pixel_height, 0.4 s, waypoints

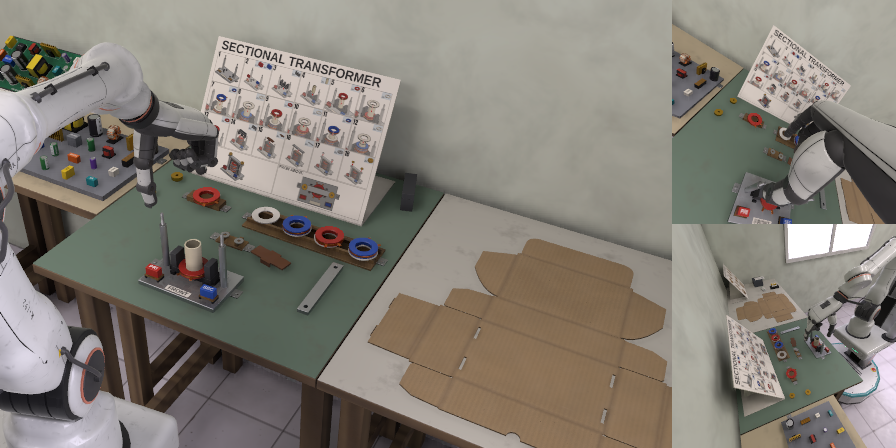R -243 726 1117, 0 100 4, 57 -3 82, 68, tips 21 7 177, 21 131 179, 8 62 106, -14 57 95, -30 55 85. Base. Camera 899, 3 58 81, 100 -5 0

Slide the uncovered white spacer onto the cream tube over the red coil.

R186182159502535502480t500514500i500486500m500500500r500500500l500500500 B500500500
